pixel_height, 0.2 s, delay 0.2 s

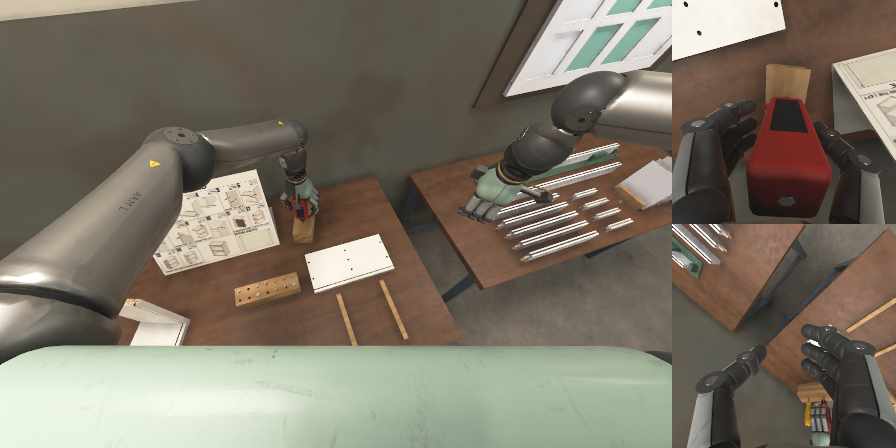R 352 492 377, 7 97 25, -44 25 -86, 40, tips 0 -30 145, 23 28 146, 0 28 146, -23 27 146. L -122 699 515, -2 100 0, -100 -2 0, 62, tips 0 41 145, 23 -39 147, 0 -39 147, -23 -39 147. Base. Head 0 57. Camera 853, 0 84 54, 100 0 0

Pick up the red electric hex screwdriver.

R475201362500500500501t500500500i500501500m500500500r500500500 L301208146500500500501t500500500i500499500m500500500r500500500 B500500500
